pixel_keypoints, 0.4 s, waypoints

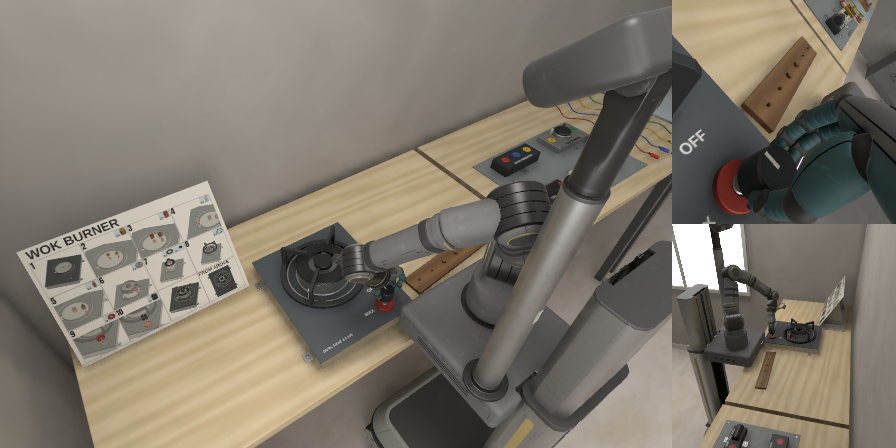R 121 158 1026, 1 71 70, 80 -43 43, 31, tips 13 16 105, 20 60 105, 5 59 105. Base. Camera 938, -1 -71 -71

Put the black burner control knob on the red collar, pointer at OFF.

R552556516543611517554599511t501517497i499491498m500493498 B500500500
